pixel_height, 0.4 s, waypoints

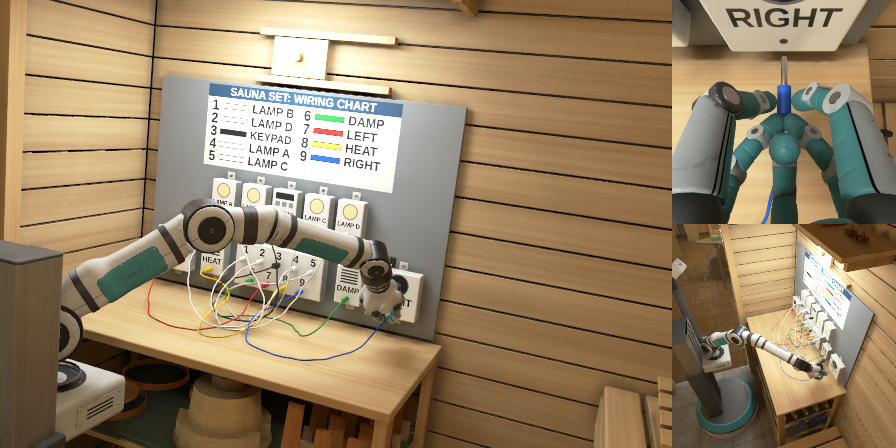R 188 524 1677, 25 74 62, 32 54 -78, 18, tips 0 -24 147, 24 -8 147, 5 4 145, 13 -17 93, -5 -4 145. Base. Camera 609, 2 17 98, 99 -11 0

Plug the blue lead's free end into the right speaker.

R385316087500500500499t500501500i500500500m491492492r500500500l510505493 B500500500
